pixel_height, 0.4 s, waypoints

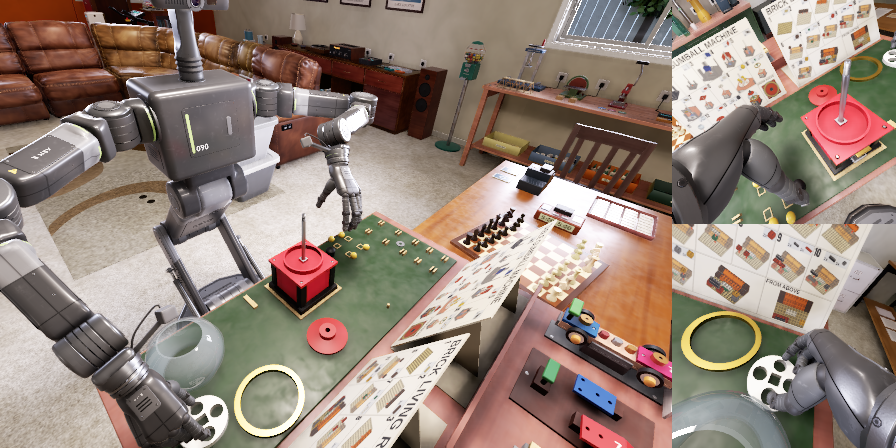R -209 630 247, 26 94 23, 65 0 -76, 35, tips 15 13 124, 15 81 125, 6 43 74, -10 41 66, -21 39 59. L 23 492 703, -24 96 -16, -62 -2 78, 96, tips 15 16 122, 21 -109 122, 4 -109 124, -13 -109 120, -28 -105 102. Base. Camera 680, 4 59 80, 100 -7 0

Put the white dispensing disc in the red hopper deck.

R197416044499500500499t500500500i500500500m500500500r500500500l500501499 L360175242480523526500t500500500m500500500r500500500l499498499 B500500500
